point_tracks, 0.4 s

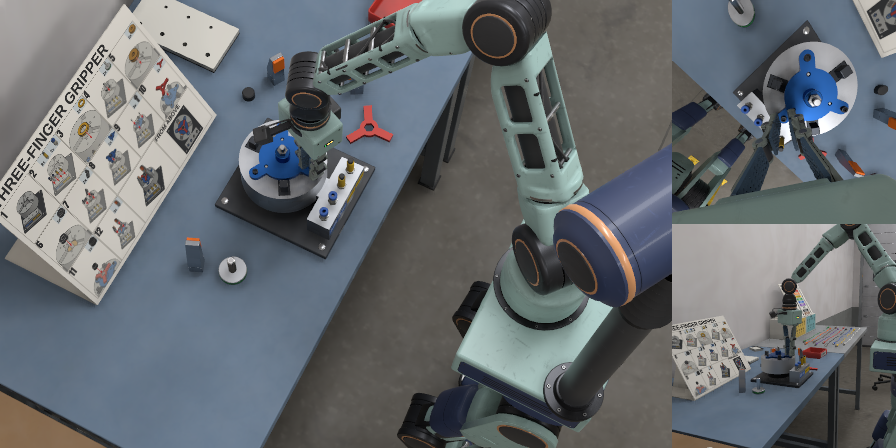R -42 -102 1914, -1 39 92, -62 -73 30, 16. Base. Camera 1849, 1 -39 -92
0: (309.5, 130.6, 1.803)
1: (316.6, 170.9, 1.908)
2: (303.8, 156.1, 1.919)
base: (0.000, 0.000, 0.000)

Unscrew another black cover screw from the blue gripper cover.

0: (309.6, 131.0, 1.804)
1: (308.3, 173.1, 1.908)
2: (312.8, 154.8, 1.921)
